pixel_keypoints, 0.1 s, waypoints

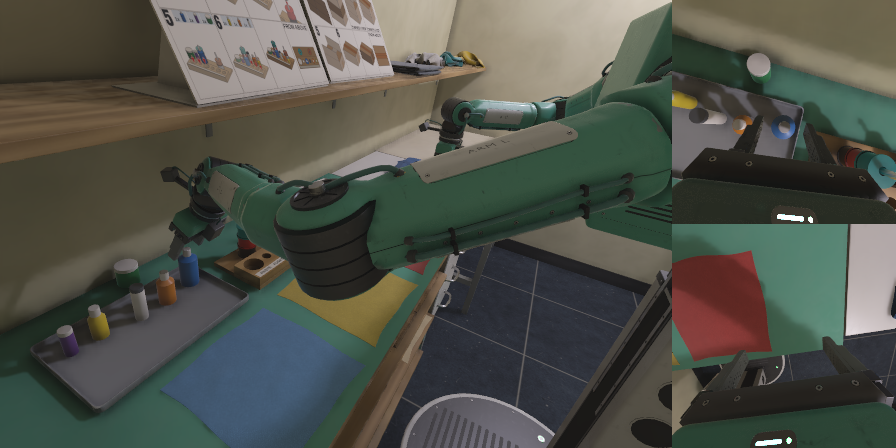R 327 -143 1138, -10 87 47, 49 -37 79, 110. L -320 48 773, -54 62 57, 42 -40 82, 60. Base. Camera 546, 10 -87 -48

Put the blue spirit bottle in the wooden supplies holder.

R611376500596440500607423500 L369478503363520503336544503 B500500500
